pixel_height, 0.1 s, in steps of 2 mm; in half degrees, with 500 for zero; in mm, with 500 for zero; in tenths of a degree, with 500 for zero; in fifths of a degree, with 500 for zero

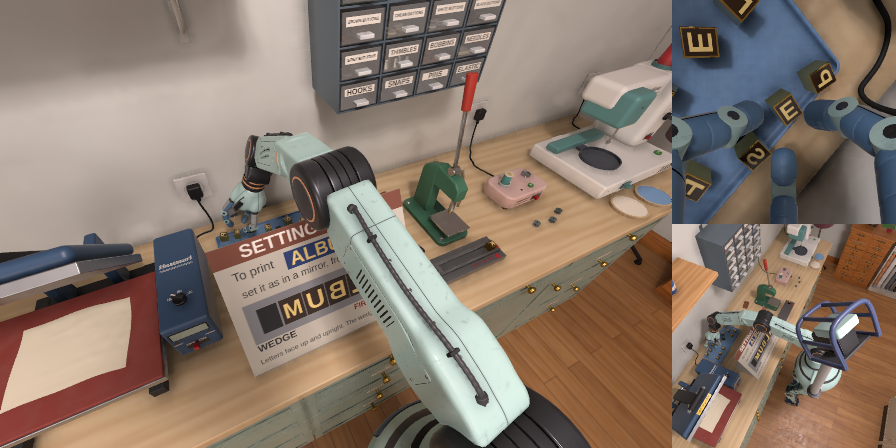R -278 649 595, -41 91 -8, -63 -22 75, 31, tips 0 -23 146, 20 12 147, -21 12 147. Base. Head -25 47. Camera 1570, 0 74 68, 100 0 0

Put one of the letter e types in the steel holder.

R232224457500500500499t500500500i499500499m501500500
